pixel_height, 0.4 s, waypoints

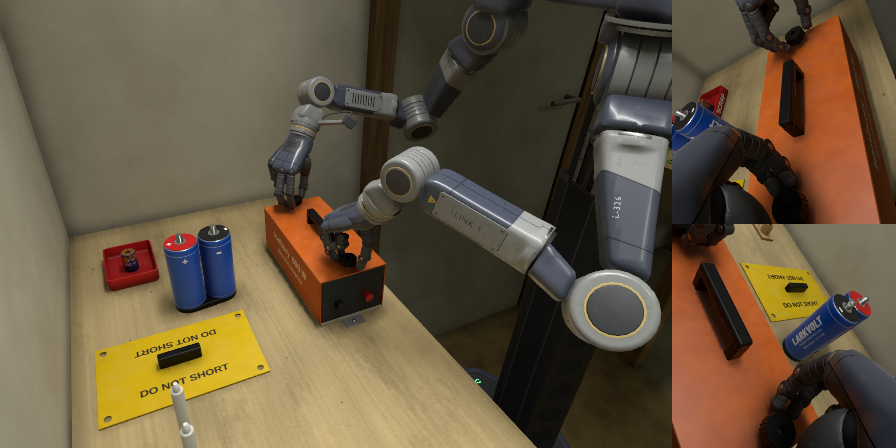R -80 482 916, 0 100 1, -48 1 -88, 35, tips 15 22 124, 24 71 126, 6 72 125, -10 42 60, -22 40 55. L 36 482 687, 1 100 0, 78 0 -63, 35, tips 15 -22 125, 24 -72 125, 6 -71 126, -10 -41 59, -22 -40 54. Base. Camera 611, 1 51 86, 100 -3 0

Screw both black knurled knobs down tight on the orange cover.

R294196130499401499501t500500500i500500500m500500500r500498505l501499505 L348256130499401500501t500500500i500501500m500500500r500501505l500500504 B500500500
